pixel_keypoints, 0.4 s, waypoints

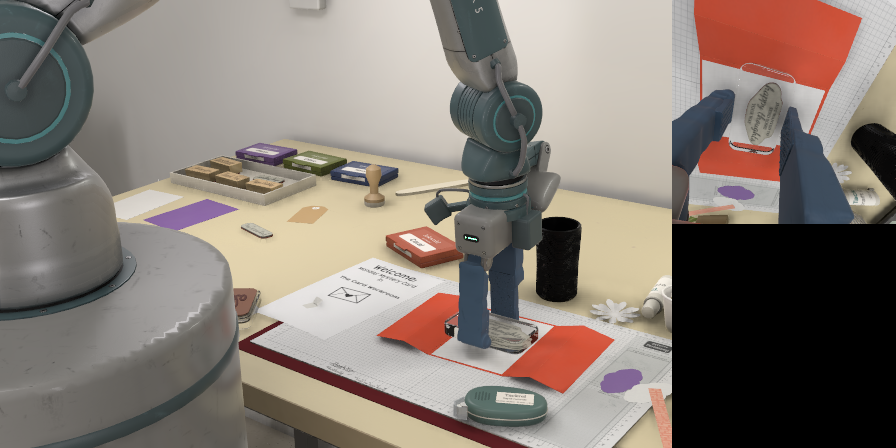R 193 106 1097, 10 91 40, 62 -37 69, 54. Camera 511, -5 -94 -35

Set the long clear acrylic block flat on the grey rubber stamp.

R661495501645660496683610505
